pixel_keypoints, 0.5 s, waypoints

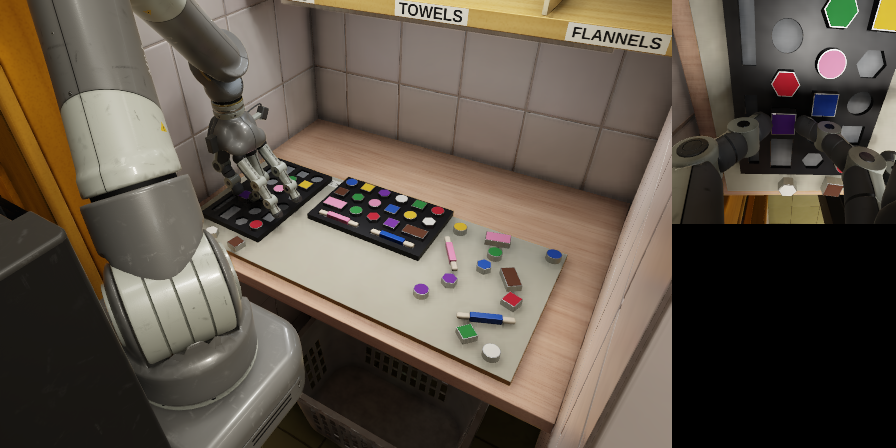R -191 -72 1060, 6 79 61, 82 31 -49, 22, tips 0 -24 176, 30 113 166, 0 21 179, -30 113 166. Camera 647, -4 -78 -63

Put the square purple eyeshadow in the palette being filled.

R399372500401442502417452499t500497500i500500500m500502500r500500500
